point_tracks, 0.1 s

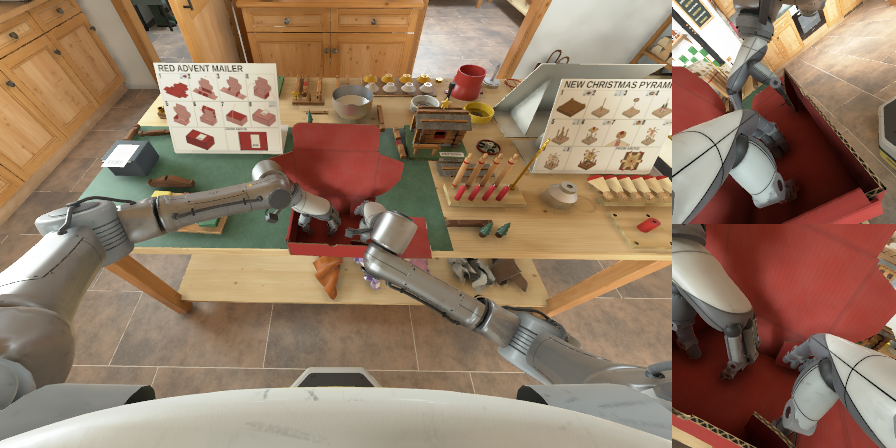R 70 15 772, -20 47 86, 5 -87 49, 99, tips 10 -4 134, 25 112 135, 6 111 135, -12 112 132. L -49 22 786, 0 58 81, -100 2 -1, 42, tips 14 -21 133, 25 -80 135, 7 -79 134, -11 -82 131. Base. Head 0 54. Camera 1429, 0 -58 -81
0: (371.8, 206.8, 0.669)
1: (358.5, 246.5, 0.742)
2: (358.8, 211.2, 0.801)
3: (0.010, -0.004, 0.134)
4: (0.025, 0.112, 0.135)
5: (0.006, 0.111, 0.135)
6: (-0.012, 0.112, 0.132)
10: (316.2, 204.7, 0.688)
11: (308.4, 230.4, 0.785)
12: (329.0, 229.9, 0.786)
13: (0.014, -0.021, 0.133)
14: (0.025, -0.080, 0.135)
15: (0.007, -0.079, 0.134)
16: (-0.011, -0.082, 0.131)
base: (0.000, 0.000, 0.000)
head: (0.000, 0.949)

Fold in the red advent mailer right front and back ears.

0: (372.7, 205.3, 0.660)
1: (359.5, 244.8, 0.736)
2: (359.7, 209.8, 0.791)
3: (0.011, 0.000, 0.135)
4: (0.025, 0.110, 0.135)
5: (0.006, 0.108, 0.135)
6: (-0.012, 0.110, 0.132)
10: (315.4, 208.9, 0.701)
11: (310.6, 233.7, 0.799)
12: (326.0, 233.3, 0.799)
13: (0.014, -0.027, 0.133)
14: (0.025, -0.078, 0.135)
15: (0.007, -0.079, 0.135)
